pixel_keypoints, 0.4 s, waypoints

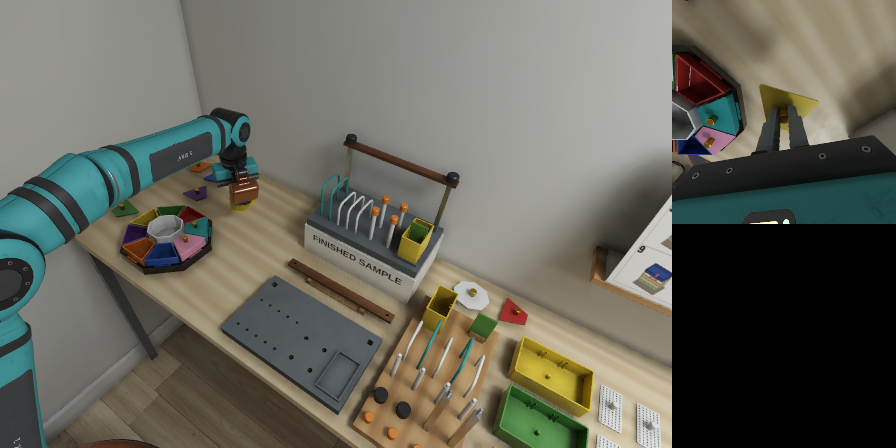R -274 -69 1015, -7 73 68, 90 -25 36, 13. Base. Camera 764, 7 -73 -68

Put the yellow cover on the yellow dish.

R348409481355466481360460482
